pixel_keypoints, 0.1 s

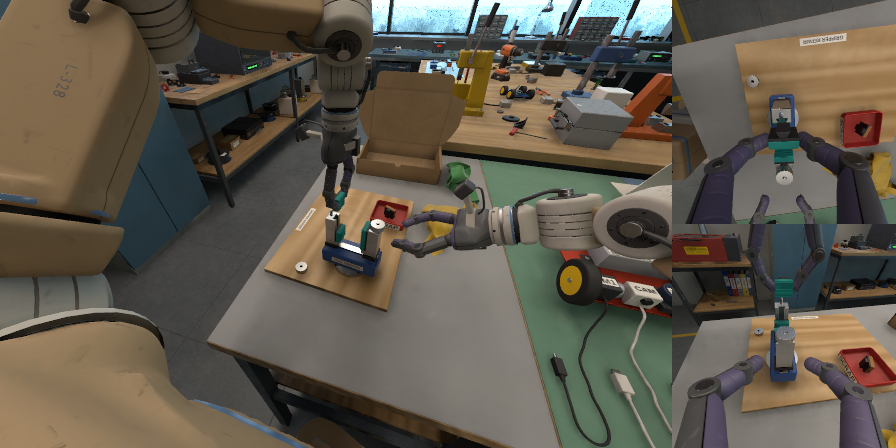R 134 17 483, -75 9 65, 50 -57 65, 46, tips 0 -32 145, 0 31 147. L 7 -55 511, 0 74 67, 42 -61 67, 27, tips 0 22 145, 0 -22 146. Base. Head 34 41. Camera 499, 0 -75 -66

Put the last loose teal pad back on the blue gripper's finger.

R635505500i500500500 L505384504507460493501473512t500479491i500530486 B500500500
